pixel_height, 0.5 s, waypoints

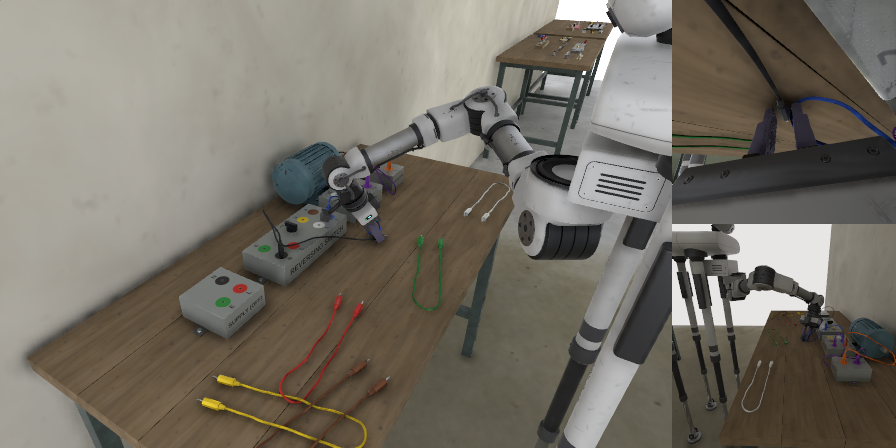R 109 627 985, 47 87 17, -36 1 93, 21. Base. Camera 646, 0 52 86, 100 0 0

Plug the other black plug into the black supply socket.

R376234015500500501480
